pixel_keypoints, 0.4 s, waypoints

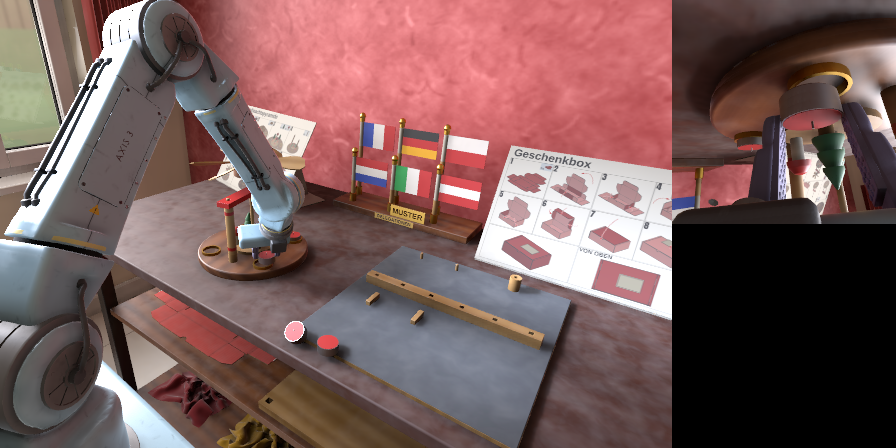R -138 61 934, -15 59 79, -96 10 -26, 37. Base. Camera 500, 3 -91 -41

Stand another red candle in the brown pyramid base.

R437492508447537506425540508 B500500500
